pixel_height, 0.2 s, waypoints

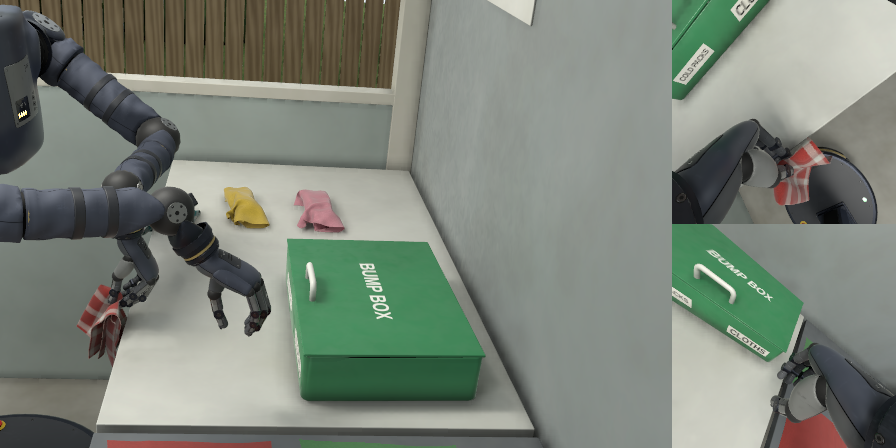R -108 680 1164, 0 100 0, 100 0 9, 26, tips 15 27 125, 21 67 126, 4 67 125, -12 67 122, -28 69 109. L -353 783 1384, -51 86 -3, -86 -51 -4, 0, tips 13 -38 125, 22 -52 126, 4 -53 126, -13 -47 122, -28 -49 109. Base. Camera 832, 3 39 92, 100 -8 0

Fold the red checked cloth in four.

R235320152500500500501t500500500i500500500m500500500r500501500 L127304041500500503500t504475490i498514494m501508497r500499500 B500500500
